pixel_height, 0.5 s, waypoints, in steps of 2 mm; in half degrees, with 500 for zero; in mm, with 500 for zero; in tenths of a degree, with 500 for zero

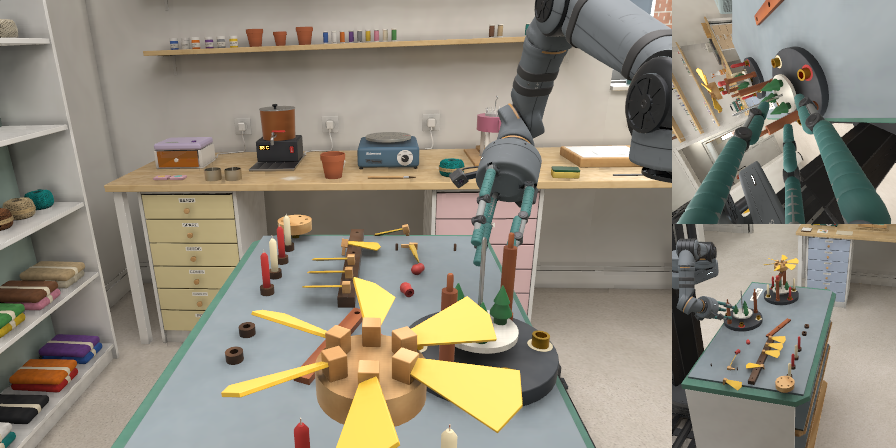R 226 302 721, -38 54 -75, -24 73 64, 47. Base. Camera 1256, -1 33 94, 100 4 0

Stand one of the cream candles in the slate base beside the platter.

R376239467498563503500 B500500500
